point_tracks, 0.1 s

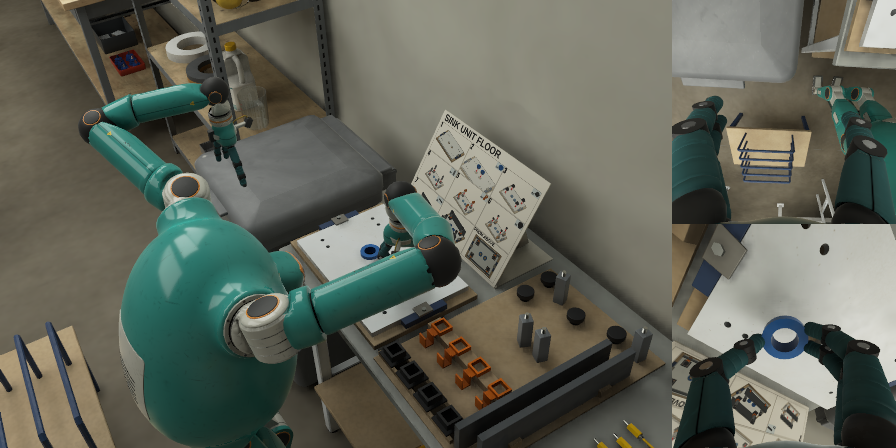R 167 102 1740, 10 69 72, -97 -11 23, 42, tips 0 -30 145, 12 29 147, -12 29 147. L -281 -152 1919, 9 76 64, 48 53 -70, 126, tips 0 75 145, 12 -74 147, -12 -74 147. Base. Camera 2158, -9 -76 -64
0: (401.4, 231.1, 1.654)
1: (415.4, 266.0, 1.733)
2: (390.4, 263.0, 1.747)
3: (0.000, -0.030, 0.145)
4: (0.012, 0.029, 0.147)
5: (-0.012, 0.029, 0.147)
10: (222.6, 129.3, 1.842)
11: (241.8, 180.0, 1.868)
12: (221.2, 154.6, 1.970)
13: (0.000, 0.075, 0.145)
14: (0.012, -0.074, 0.147)
15: (-0.012, -0.074, 0.147)
base: (0.000, 0.000, 0.000)

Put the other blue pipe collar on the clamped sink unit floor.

0: (387.1, 224.6, 1.689)
1: (398.5, 257.9, 1.771)
2: (379.9, 256.2, 1.781)
3: (0.000, -0.016, 0.142)
4: (0.012, 0.019, 0.145)
5: (-0.012, 0.019, 0.145)
10: (222.6, 129.3, 1.843)
11: (241.7, 180.0, 1.868)
12: (221.2, 154.6, 1.970)
